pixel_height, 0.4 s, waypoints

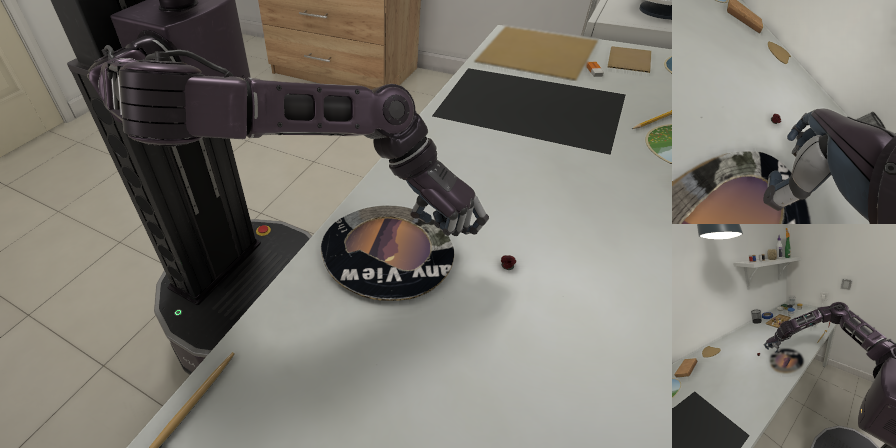R 130 491 504, -1 100 1, 88 1 -47, 30, tips 13 10 91, 13 68 91, 5 36 62, -8 34 55, -18 33 50. Camera 547, -4 68 73, 100 6 0

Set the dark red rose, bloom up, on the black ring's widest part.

R503241048499500499501t500500500i500500500m500500500r500500500l500500500
